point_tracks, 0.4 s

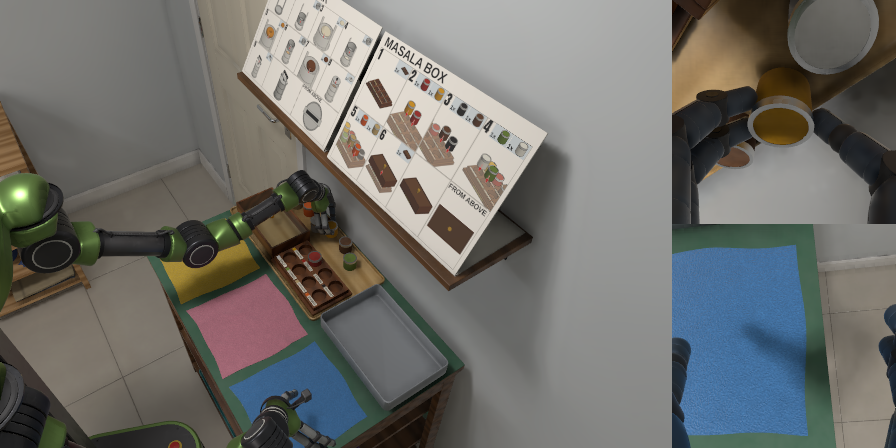R -60 446 1246, 48 34 81, 55 61 -58, 126, tips 0 -75 146, 12 74 147, -12 74 147. L -18 4 1773, 27 72 64, 29 -69 66, 34, tips 0 25 145, 12 -26 147, -12 -26 147. Base. Camera 1343, 0 -69 -72
0: (278.9, 415.3, 1.149)
1: (292.6, 392.9, 1.288)
2: (325.8, 444.9, 1.204)
3: (0.000, -0.075, 0.146)
4: (0.012, 0.074, 0.147)
5: (-0.012, 0.074, 0.147)
10: (319.1, 196.5, 1.696)
11: (332.0, 218.5, 1.791)
12: (327.0, 230.1, 1.755)
13: (0.000, 0.025, 0.145)
14: (0.012, -0.026, 0.147)
15: (-0.012, -0.026, 0.147)
base: (0.000, 0.000, 0.000)

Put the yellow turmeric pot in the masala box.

0: (278.9, 415.4, 1.149)
1: (292.6, 392.9, 1.288)
2: (325.7, 445.0, 1.204)
10: (313.8, 187.8, 1.650)
11: (326.8, 212.5, 1.740)
12: (322.8, 221.0, 1.714)
13: (0.000, 0.013, 0.141)
14: (0.012, -0.016, 0.144)
15: (-0.012, -0.016, 0.144)
